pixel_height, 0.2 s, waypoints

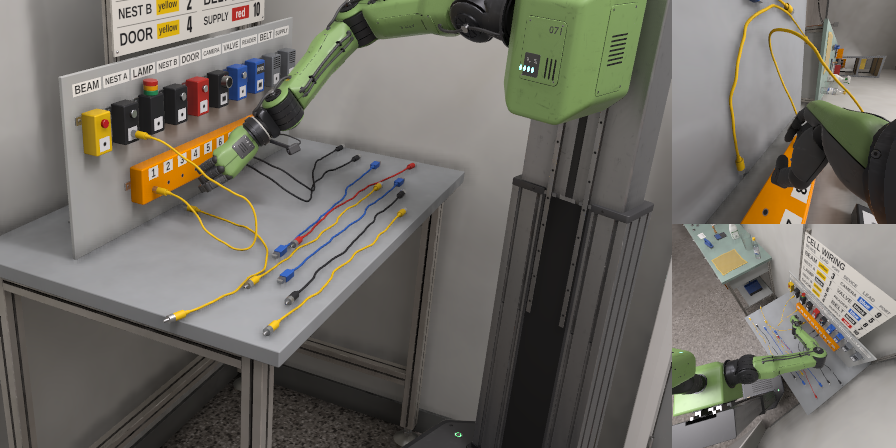R -238 592 1538, -74 62 26, -21 15 -97, 13, tips 17 27 106, 18 67 108, 6 43 74, -10 40 66. Base. Camera 676, 2 40 92, 100 -6 0

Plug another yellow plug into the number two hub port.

R202180085504500501499t500501500i499499500m500501499r500500500 B500500500
